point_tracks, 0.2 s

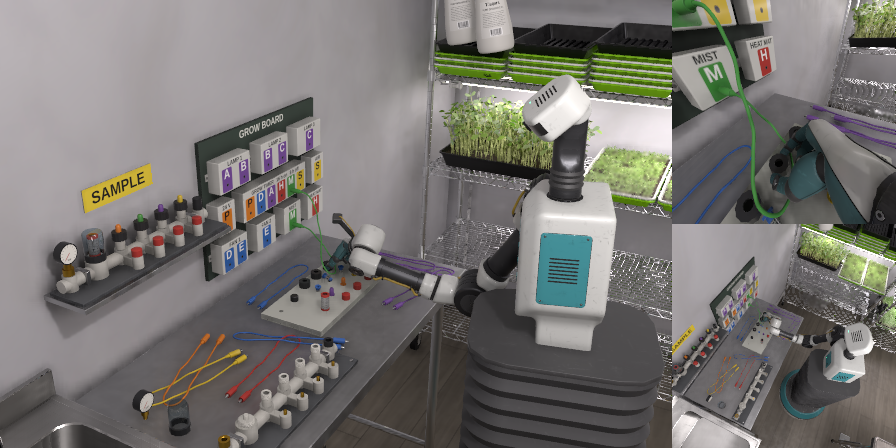R -18 115 2075, -62 63 46, 25 -39 89, 16, tips 15 25 124, 15 67 125, 7 45 63, -10 43 56, -22 42 51. Base. Camera 975, 0 -92 -40
0: (355.3, 236.9, 2.020)
1: (327.4, 265.4, 2.059)
2: (330.6, 260.0, 2.091)
3: (0.015, 0.025, 0.124)
4: (0.015, 0.067, 0.125)
5: (0.007, 0.045, 0.063)
6: (-0.010, 0.043, 0.056)
7: (-0.022, 0.042, 0.051)
base: (0.000, 0.000, 0.000)

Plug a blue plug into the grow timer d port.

0: (355.3, 236.9, 2.020)
1: (327.4, 265.3, 2.060)
2: (330.4, 260.1, 2.090)
4: (0.015, 0.069, 0.125)
5: (0.006, 0.045, 0.069)
6: (-0.010, 0.042, 0.059)
7: (-0.021, 0.040, 0.055)
